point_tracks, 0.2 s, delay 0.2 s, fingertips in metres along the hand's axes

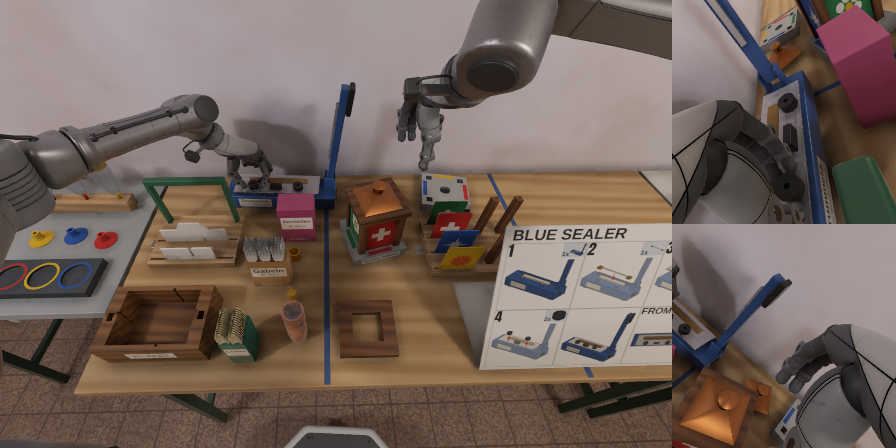R 136 -133 537, -1 63 77, -15 -77 63, 64, tips 12 11 134, 26 91 135, 7 91 136, -11 43 71. L -224 -110 830, -2 64 77, -95 22 -20, 28, tips 15 -29 133, 26 -73 135, 7 -74 135, -11 -46 61. Base. Head 2 50. Camera 654, 0 -63 -77
0: (430.2, 77.3, 0.445)
1: (421.2, 161.8, 0.511)
2: (406.3, 132.2, 0.564)
3 thumb: (0.012, 0.011, 0.134)
4 index: (0.026, 0.091, 0.135)
5 middle: (0.007, 0.091, 0.136)
6 ring: (-0.011, 0.043, 0.071)
10: (242.0, 144.5, 0.738)
11: (242.3, 183.7, 0.825)
12: (260.5, 180.3, 0.835)
13 thumb: (0.015, -0.029, 0.133)
14 index: (0.026, -0.073, 0.135)
15 middle: (0.007, -0.074, 0.135)
16 ring: (-0.011, -0.046, 0.061)
base: (0.000, 0.000, 0.000)
head: (0.041, 0.878)

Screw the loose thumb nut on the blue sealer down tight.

0: (430.6, 77.4, 0.445)
1: (421.6, 161.9, 0.511)
2: (406.7, 132.2, 0.564)
3 thumb: (0.012, 0.010, 0.134)
6 ring: (-0.011, 0.043, 0.070)
10: (241.7, 144.6, 0.736)
11: (244.9, 187.4, 0.815)
12: (258.7, 177.0, 0.842)
13 thumb: (0.015, -0.028, 0.133)
14 index: (0.026, -0.074, 0.135)
16 ring: (-0.011, -0.044, 0.071)
